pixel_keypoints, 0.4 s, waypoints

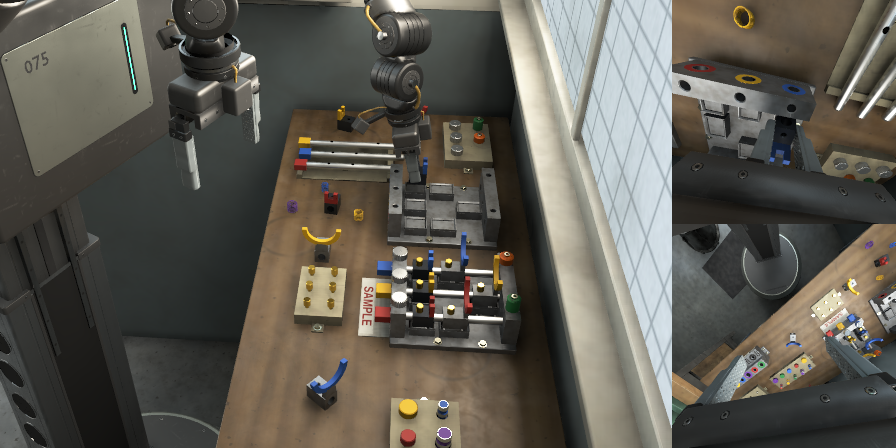R -144 -87 992, 0 78 63, 53 -54 65, 110. L 155 -104 1544, 22 77 60, 8 -63 77, 25. Base. Camera 964, 0 -78 -63

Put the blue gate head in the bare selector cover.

R376268500 L566348504575421497576430510 B500500500
